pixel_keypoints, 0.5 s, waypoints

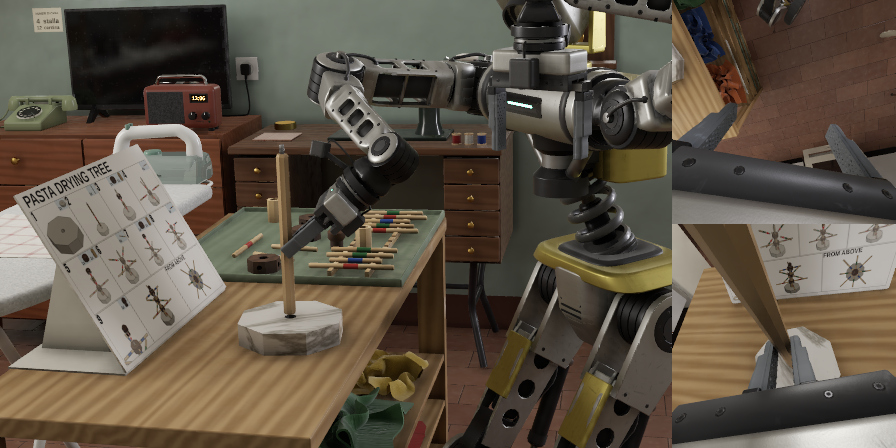R -68 35 1715, -74 64 21, 7 -24 97, 17. L 258 -101 1428, 4 97 24, 74 14 -66, 110. Base. Camera 1391, -4 -97 -24

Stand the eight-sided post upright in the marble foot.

R512466501454544506456538496
